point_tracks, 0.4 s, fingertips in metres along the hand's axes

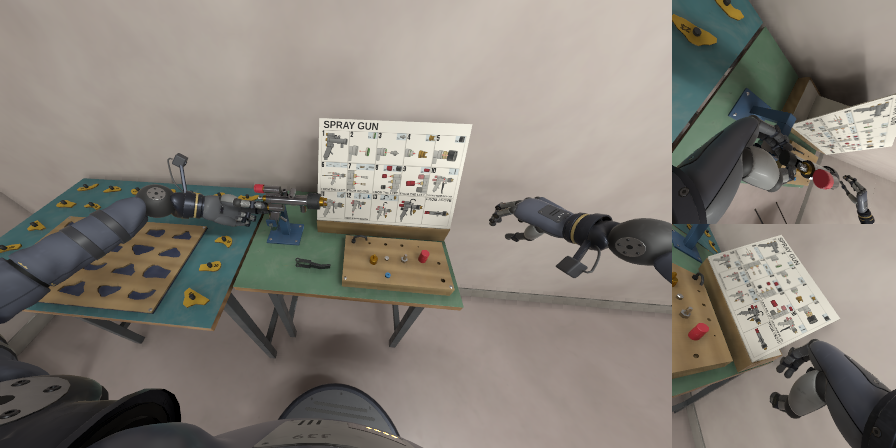R 419 10 560, 4 31 95, -51 -81 28, 30, tips 15 24 125, 24 69 126, 6 69 125, -10 40 66, -22 39 59. L -193 -46 586, 100 6 -6, -6 -8 -100, 18, tips 15 -30 124, 24 -63 125, 6 -62 126, -9 -40 66, -21 -39 59. Base. Camera 1394, 0 -67 -74
0: (543.1, 209.6, 0.446)
1: (510.0, 235.3, 0.553)
2: (495.5, 219.1, 0.567)
3 thumb: (0.015, 0.024, 0.125)
4 index: (0.024, 0.069, 0.126)
5 middle: (0.006, 0.069, 0.125)
6 ring: (-0.010, 0.040, 0.066)
7 little: (-0.022, 0.039, 0.059)
10: (217.2, 203.1, 0.594)
11: (258.4, 204.4, 0.567)
12: (264.1, 206.7, 0.605)
13 thumb: (0.015, -0.030, 0.124)
14 index: (0.024, -0.063, 0.125)
15 middle: (0.006, -0.062, 0.126)
16 ring: (-0.009, -0.040, 0.066)
17 little: (-0.021, -0.039, 0.059)
base: (0.000, 0.000, 0.000)

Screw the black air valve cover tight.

0: (543.0, 209.6, 0.446)
1: (509.9, 235.3, 0.553)
2: (495.4, 219.0, 0.567)
4 index: (0.023, 0.070, 0.126)
7 little: (-0.021, 0.039, 0.060)
10: (217.4, 203.0, 0.594)
11: (260.0, 206.9, 0.577)
12: (263.0, 204.5, 0.596)
13 thumb: (0.017, -0.044, 0.120)
14 index: (0.023, -0.055, 0.123)
15 middle: (0.006, -0.055, 0.122)
16 ring: (-0.010, -0.040, 0.064)
17 little: (-0.021, -0.039, 0.057)
